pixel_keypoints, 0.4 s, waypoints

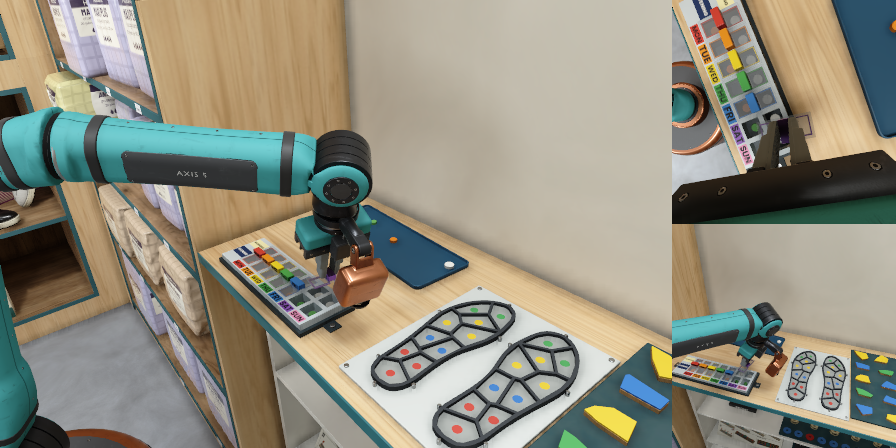R -13 75 846, -9 67 73, 90 -26 35, 13. Camera 523, -7 -89 -46

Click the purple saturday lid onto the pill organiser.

R478514512464587508475581506
